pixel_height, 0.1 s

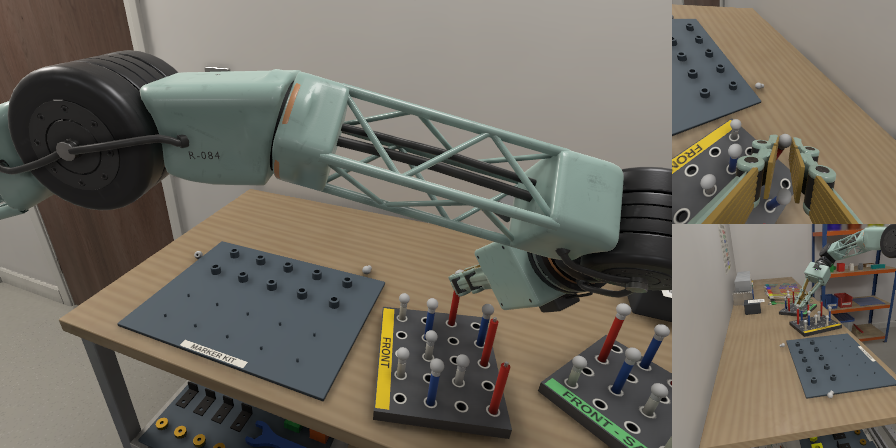R 219 411 557, -13 69 71, 91 -21 37, 16. Base. Camera 547, 0 48 87, 100 -1 0

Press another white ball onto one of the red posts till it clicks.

R467282130500500500484 B500500500
